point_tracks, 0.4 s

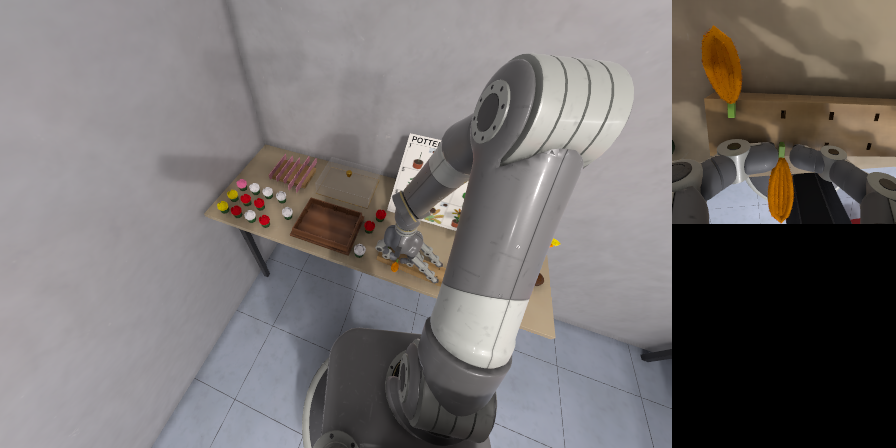R 210 122 867, 7 61 79, 90 30 -32, 9, tips 0 -17 158, 30 125 157, 0 15 160, -30 125 157. Base. Camera 812, 0 -59 -81
0: (401.9, 239.1, 0.772)
1: (393.0, 257.6, 0.871)
2: (401.4, 260.6, 0.862)
3: (0.000, -0.017, 0.158)
4: (0.030, 0.125, 0.157)
5: (0.000, 0.015, 0.160)
6: (-0.030, 0.125, 0.157)
base: (0.000, 0.000, 0.000)

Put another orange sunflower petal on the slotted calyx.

0: (401.7, 239.5, 0.774)
1: (393.8, 258.2, 0.872)
2: (400.3, 260.6, 0.865)
3: (0.000, -0.012, 0.158)
4: (0.030, 0.124, 0.157)
5: (0.000, 0.010, 0.159)
